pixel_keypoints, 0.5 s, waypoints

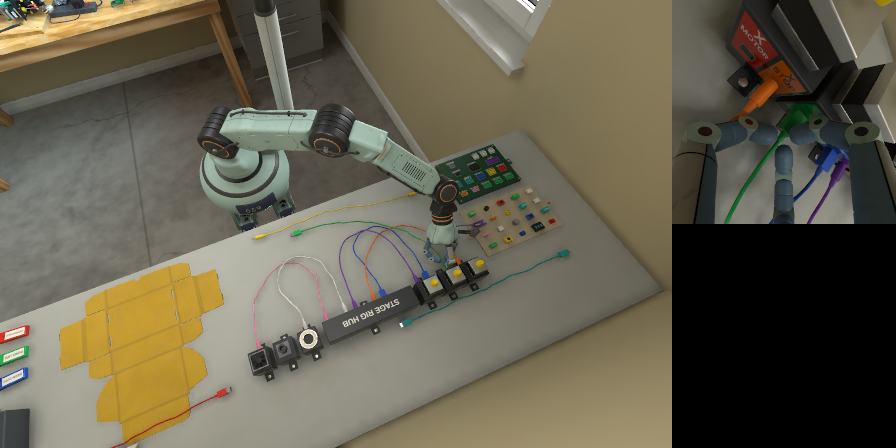R 340 122 1021, 18 88 45, -78 40 -48, 14, tips 0 -16 132, 13 7 132, -13 7 133. Base. Camera 1019, -4 -44 -90

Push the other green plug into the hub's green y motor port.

R589485488591533490581540488t500495500i505503500m495503500 B500500500
